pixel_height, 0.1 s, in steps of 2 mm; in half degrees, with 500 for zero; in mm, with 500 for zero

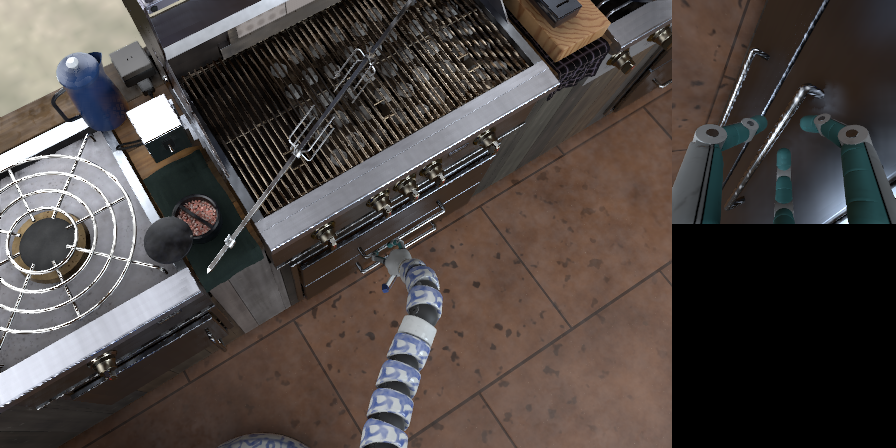R 176 1865 554, -33 79 52, -42 -62 67, 44, tips 0 -30 147, 26 15 146, -26 15 146. Camera 2313, 1 94 33, 100 -1 0

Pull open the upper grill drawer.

R380247211500501500501i501500501m499500501
